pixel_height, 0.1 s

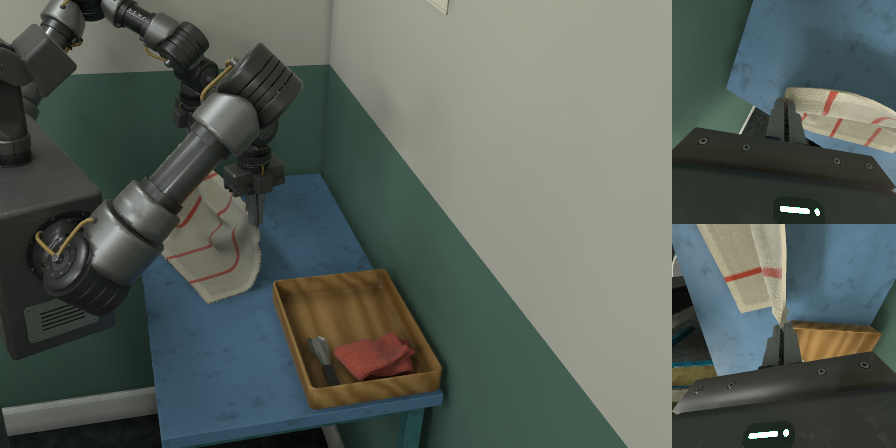R -116 797 1348, 3 100 2, 83 -3 55, 3. L -287 796 1641, -9 98 16, 54 18 -82, 3. Base. Camera 969, 3 51 86, 100 -6 0

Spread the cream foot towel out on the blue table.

R272228133502500497497 L209160134499500497498 B500500500
